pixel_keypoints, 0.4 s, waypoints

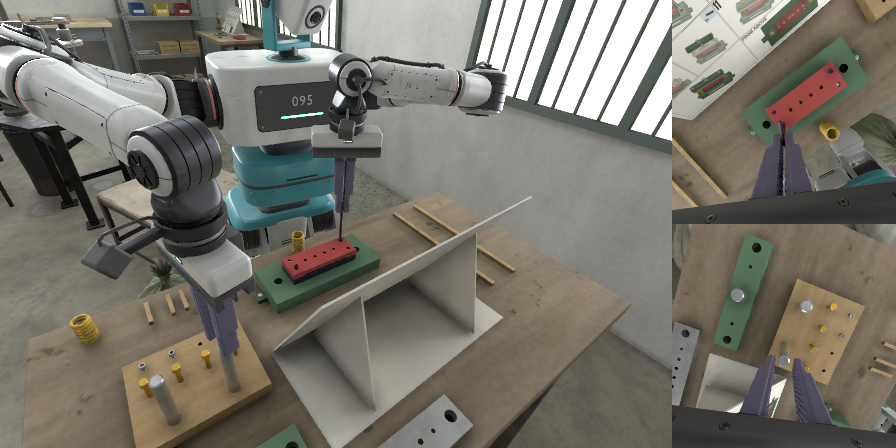R -153 150 455, -4 82 57, -73 -42 55, 25. L 13 -40 724, -4 82 57, -99 2 -10, 4. Base. Camera 539, 4 -82 -58

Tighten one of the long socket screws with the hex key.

R369567500 L508392499502474491507468506 B500500500
